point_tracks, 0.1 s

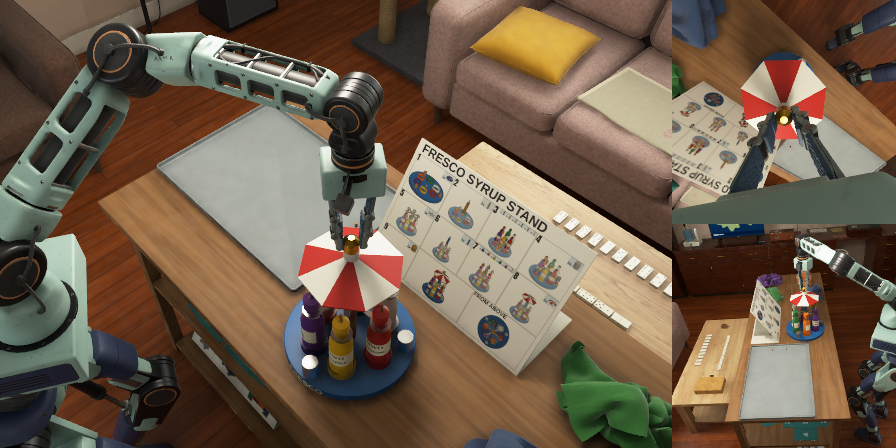R 26 21 1097, 1 65 76, -100 7 -6, 27. Base. Camera 1184, -1 -65 -76
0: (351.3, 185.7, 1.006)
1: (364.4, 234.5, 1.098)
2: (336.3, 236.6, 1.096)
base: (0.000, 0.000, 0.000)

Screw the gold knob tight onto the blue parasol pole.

0: (350.6, 187.0, 1.009)
1: (355.8, 238.3, 1.097)
2: (344.6, 235.0, 1.102)
